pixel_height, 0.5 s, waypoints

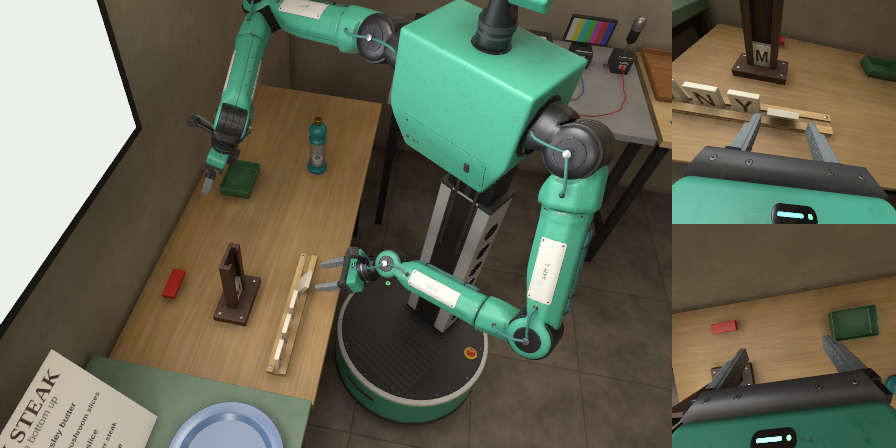R -286 1027 1027, -34 94 7, 17 -1 98, 110. L 19 1198 819, -84 52 16, 19 0 98, 66. Base. Camera 1281, 3 77 64, 100 -5 0

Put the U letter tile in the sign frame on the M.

R212173254 L322277076500500500500 B500500500
